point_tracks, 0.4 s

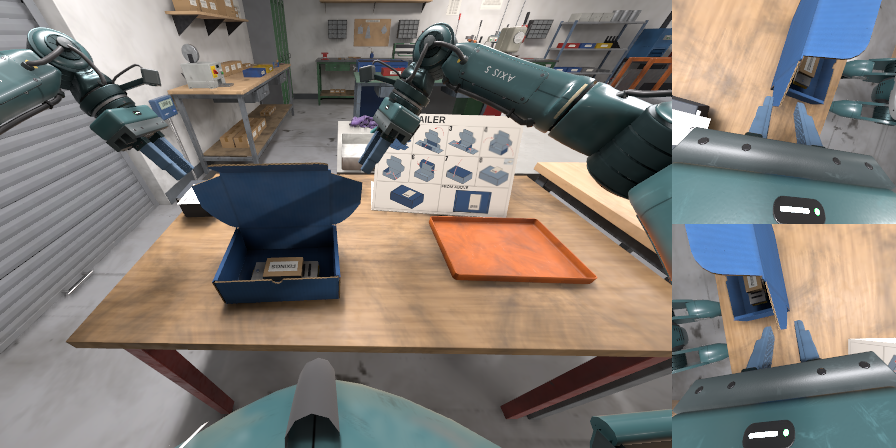R 64 -127 470, -48 72 51, -5 -60 80, 30. L -310 -109 449, 53 67 51, 16 52 -84, 30. Base. Head -4 40. Camera 446, 0 -77 -64
0: (401.4, 106.1, 0.409)
1: (367.3, 167.0, 0.450)
2: (363.6, 158.0, 0.490)
10: (119.0, 113.4, 0.388)
11: (175.0, 172.7, 0.428)
12: (185.7, 164.8, 0.470)
base: (0.000, 0.000, 0.000)
head: (-0.069, 0.699)

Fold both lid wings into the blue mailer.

0: (386.8, 129.7, 0.427)
1: (355.1, 185.3, 0.473)
2: (352.7, 175.4, 0.508)
10: (144.8, 134.8, 0.407)
11: (194.7, 190.8, 0.457)
12: (203.7, 180.0, 0.493)
